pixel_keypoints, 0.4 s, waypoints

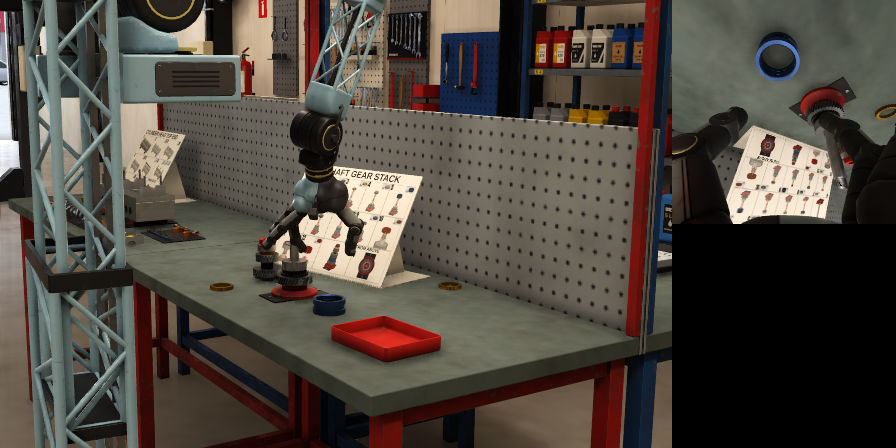R -24 47 2038, 6 85 53, -98 -6 21, 85, tips 0 -56 176, 30 125 157, 0 53 178, -30 124 157. Camera 544, 1 -99 -17

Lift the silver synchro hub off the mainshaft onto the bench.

R464414527491483526453479530t500507500i500500500m500492498r500500500
